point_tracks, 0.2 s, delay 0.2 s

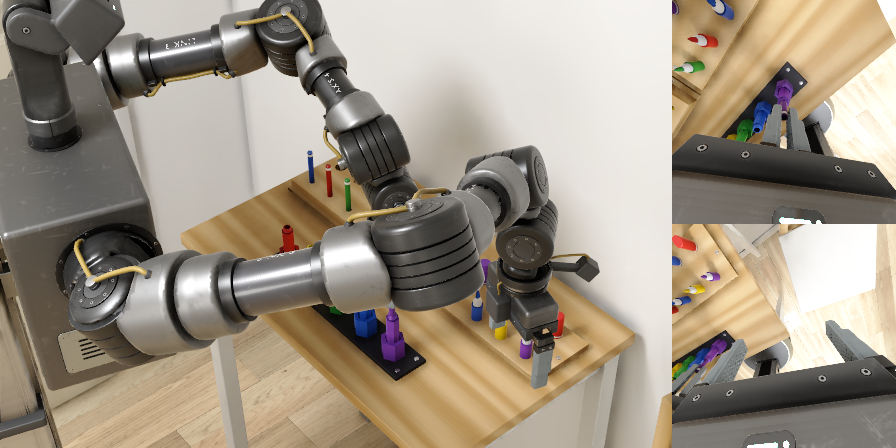R 246 168 1515, 5 77 63, 35 58 -73, 110. L 86 111 1720, 5 77 64, -38 60 -70, 9. Base. Camera 1316, -5 -77 -64
0: (522.0, 282.1, 1.439)
1: (494.7, 316.6, 1.563)
2: (540.0, 380.5, 1.467)
10: (389.8, 235.6, 1.644)
11: (387.7, 301.4, 1.710)
12: (394.1, 289.1, 1.731)
base: (0.000, 0.000, 0.000)

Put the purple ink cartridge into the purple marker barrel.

0: (521.8, 282.1, 1.439)
1: (494.6, 316.6, 1.562)
2: (539.9, 380.5, 1.467)
10: (389.6, 247.3, 1.659)
11: (387.9, 311.9, 1.725)
12: (394.0, 300.2, 1.745)
